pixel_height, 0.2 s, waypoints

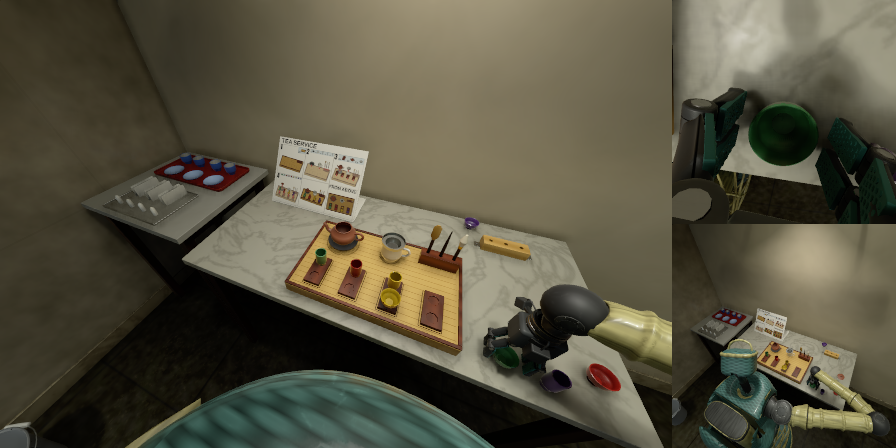R 427 616 197, 0 100 0, 88 0 -47, 74. Base. Camera 654, 0 67 74, 100 0 0

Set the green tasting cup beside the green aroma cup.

R505354032500500500500 B500500500
